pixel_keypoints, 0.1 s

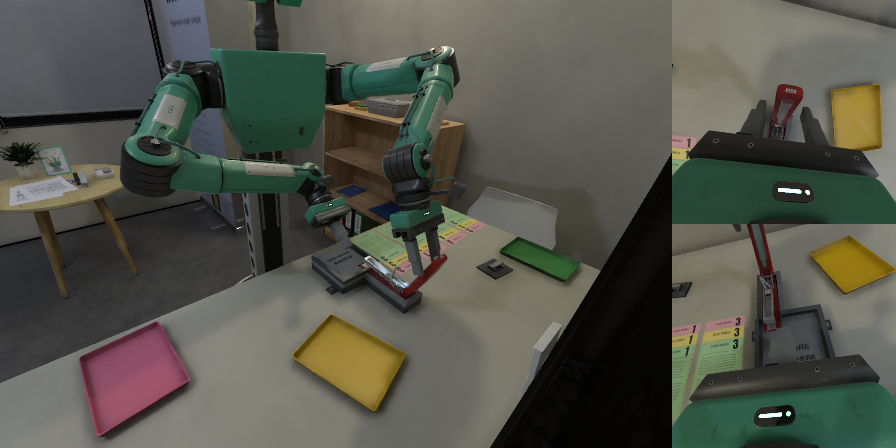R 27 50 775, 50 83 -26, -77 29 -57, 0. L 188 82 622, 24 96 15, -77 29 -57, 51. Base. Camera 1361, 4 -87 -49

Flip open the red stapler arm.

R487471500513525503506530497 L578474501577568497600548505 B500500500
